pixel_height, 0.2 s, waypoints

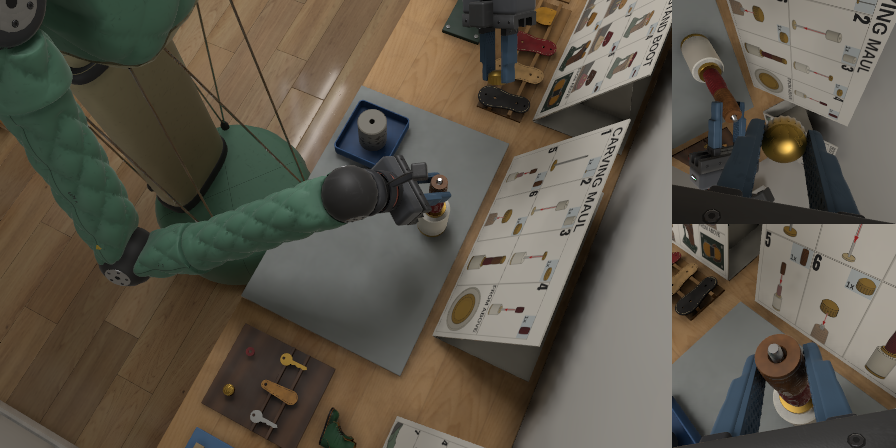R 102 1023 460, 71 63 31, 40 0 -92, 31. L 192 862 582, 6 71 -71, 56 -61 -56, 31. Camera 1213, -7 93 36, 100 8 0

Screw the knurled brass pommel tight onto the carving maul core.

R437186190500500500515 L497073351500500500469
